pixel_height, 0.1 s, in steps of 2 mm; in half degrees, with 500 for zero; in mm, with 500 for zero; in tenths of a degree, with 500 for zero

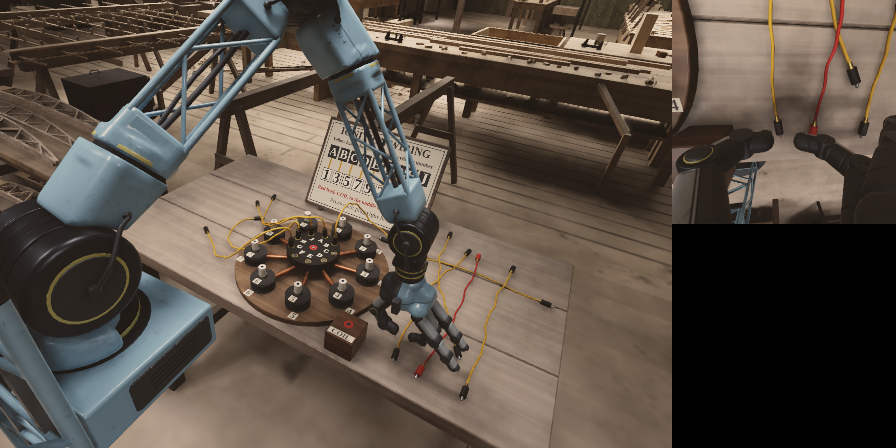R 195 699 592, 8 100 -4, 83 -9 -54, 23, tips 0 -24 158, 30 124 157, 0 22 160, -30 125 157. Base. Camera 1621, 3 56 83, 100 -6 0

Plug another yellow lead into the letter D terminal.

R402336458500502500499t500501500i500500500m500501500r500499500 B500500500
